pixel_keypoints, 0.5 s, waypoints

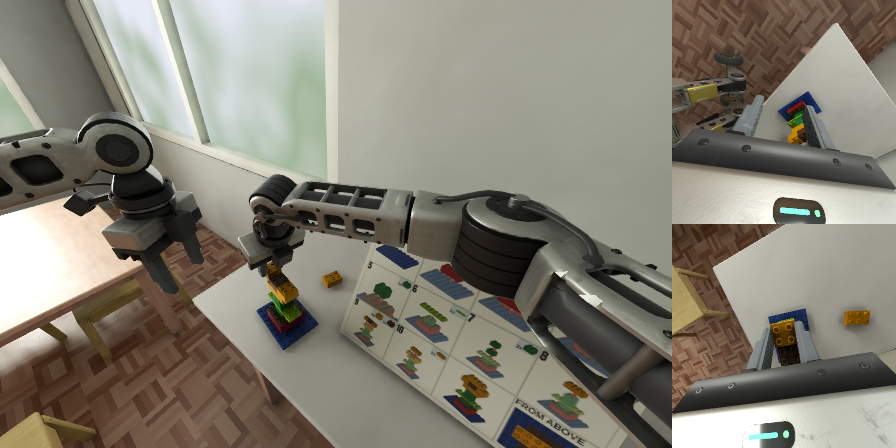R -140 91 518, -24 61 76, 76 -37 54, 30. L -252 78 398, 0 82 57, 16 -56 81, 55. Base. Camera 1258, 0 -82 -57

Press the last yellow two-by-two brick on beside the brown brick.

R438526525431574537440567506 L317476502 B500500500
